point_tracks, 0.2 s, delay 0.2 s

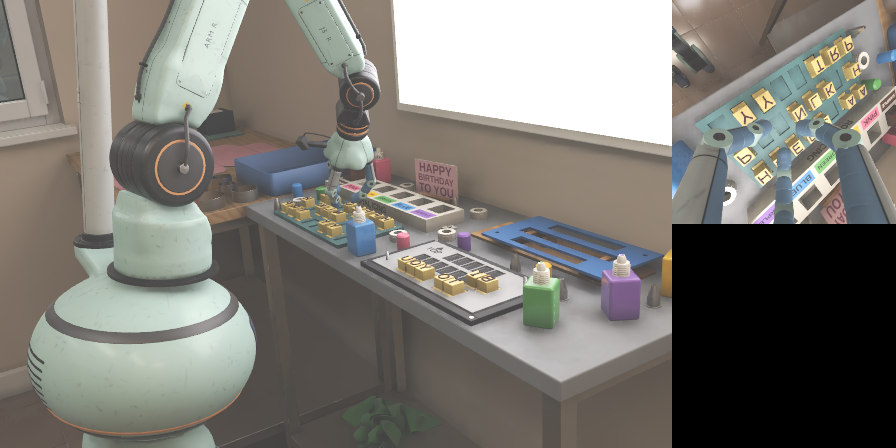R 13 -59 1430, -11 76 64, 52 -51 69, 33, tips 0 -25 147, 21 12 147, -21 12 147. Base. Camera 471, -9 -95 -31
0: (348.9, 144.5, 1.353)
1: (334.8, 200.2, 1.412)
2: (348.3, 187.6, 1.448)
3: (0.000, -0.025, 0.147)
4: (0.021, 0.012, 0.147)
5: (-0.021, 0.012, 0.147)
base: (0.000, 0.000, 0.000)

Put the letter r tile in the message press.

0: (314.8, 144.4, 1.430)
1: (302.7, 197.5, 1.488)
2: (316.3, 185.9, 1.525)
